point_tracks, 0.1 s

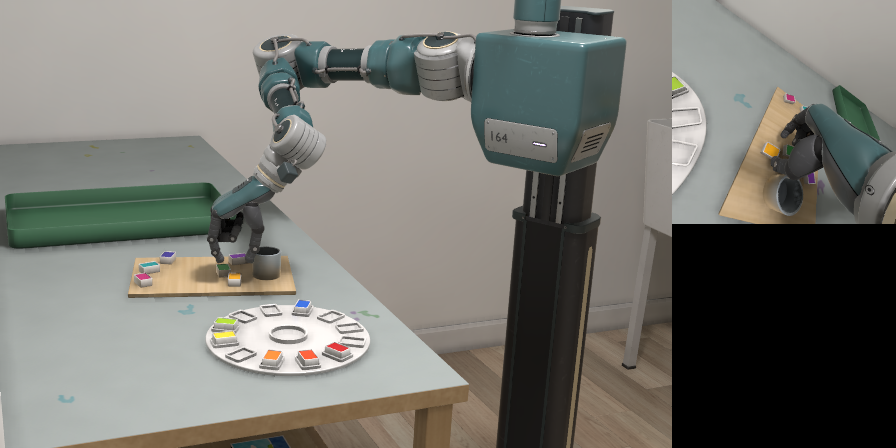R -172 53 1622, -3 95 30, -100 -1 -7, 20, tips 14 22 124, 15 71 126, 6 43 74, -10 41 66, -22 39 60. Base. Camera 601, 3 -95 -30
0: (233.6, 186.1, 1.586)
1: (245.3, 254.4, 1.624)
2: (221.6, 254.1, 1.621)
3: (0.014, 0.022, 0.124)
4: (0.015, 0.071, 0.126)
5: (0.006, 0.043, 0.074)
6: (-0.010, 0.041, 0.066)
7: (-0.022, 0.039, 0.060)
base: (0.000, 0.000, 0.000)

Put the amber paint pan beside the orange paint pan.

0: (233.3, 189.1, 1.590)
1: (245.0, 257.2, 1.627)
2: (221.3, 256.8, 1.625)
3: (0.015, 0.022, 0.124)
4: (0.014, 0.071, 0.126)
5: (0.006, 0.043, 0.075)
6: (-0.010, 0.041, 0.065)
7: (-0.021, 0.039, 0.060)
